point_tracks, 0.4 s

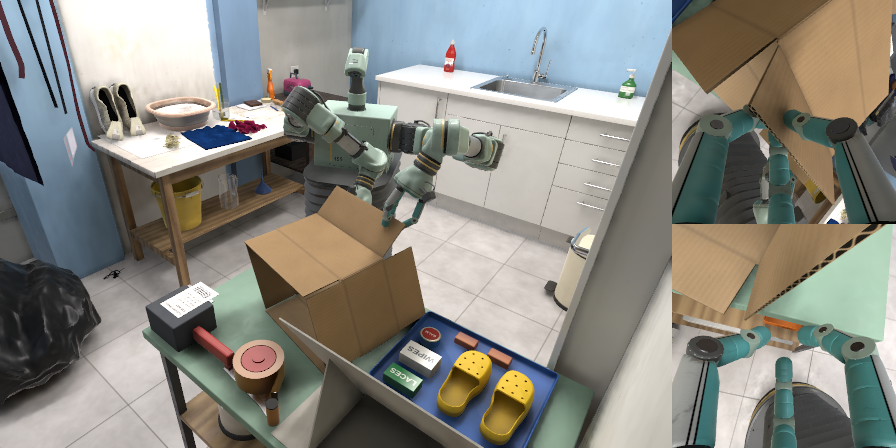R 25 26 1330, -38 92 -11, -64 -17 75, 30, tips 0 -23 147, 20 12 147, -20 11 147. L 127 -4 1047, -50 81 30, -65 -13 -75, 3, tips 0 8 146, 12 -7 143, 0 -7 144. Base. Camera 1544, 1 -87 -50
0: (358.0, 195.7, 1.344)
1: (348.6, 232.9, 1.311)
2: (338.0, 229.8, 1.349)
3: (0.000, -0.023, 0.147)
4: (0.020, 0.012, 0.147)
5: (-0.020, 0.011, 0.147)
10: (415.4, 179.5, 1.012)
11: (384.9, 220.7, 1.038)
12: (390.2, 222.0, 1.056)
13: (0.000, 0.008, 0.146)
14: (0.012, -0.007, 0.143)
15: (0.000, -0.007, 0.144)
base: (0.000, 0.000, 0.000)

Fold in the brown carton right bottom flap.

0: (358.4, 197.8, 1.344)
1: (351.6, 234.9, 1.304)
2: (340.3, 233.0, 1.341)
3: (0.000, -0.024, 0.147)
10: (415.3, 179.0, 1.012)
11: (385.3, 220.4, 1.040)
12: (389.9, 221.4, 1.055)
13: (0.000, -0.005, 0.139)
14: (0.004, -0.003, 0.138)
15: (0.007, 0.006, 0.136)
